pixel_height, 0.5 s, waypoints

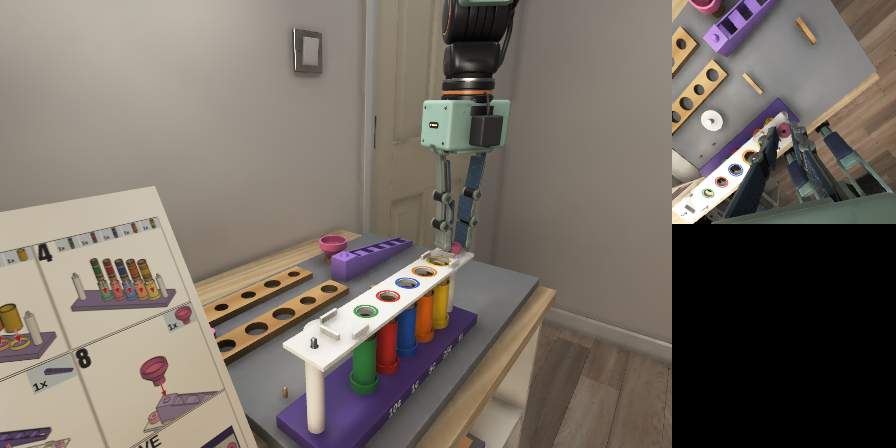R 167 186 509, 0 100 -1, 93 1 37, 22. Base. Camera 345, 0 32 95, 100 1 0

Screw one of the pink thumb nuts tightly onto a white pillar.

R451235156499516500515 B499500500
